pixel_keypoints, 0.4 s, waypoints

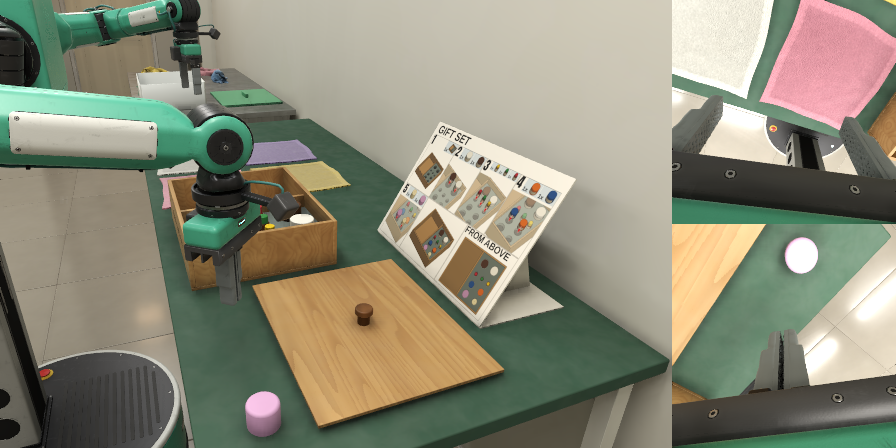R -139 91 665, -1 91 41, -31 39 -87, 2. L -423 -401 1470, -2 91 42, 52 37 -77, 110. Base. Camera 544, 1 -91 -42

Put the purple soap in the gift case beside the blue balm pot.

R397518492416622517392660467 L351230500362300500349289500 B500500500
